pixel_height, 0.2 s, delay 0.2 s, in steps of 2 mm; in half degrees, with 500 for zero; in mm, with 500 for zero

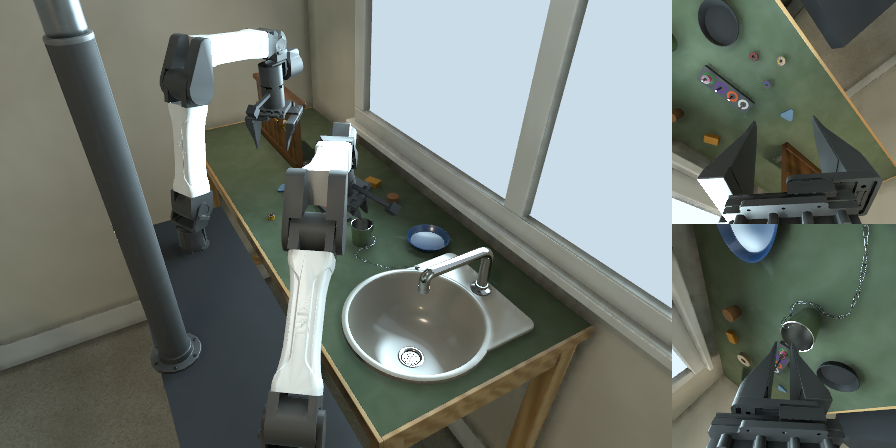R 50 634 916, 11 85 52, -63 47 -62, 18. L -174 537 1088, -1 100 0, -99 -1 17, 75. Camera 1538, -1 59 81, 100 2 0

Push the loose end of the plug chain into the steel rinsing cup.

R353193472515498500557 L271145501500500500500
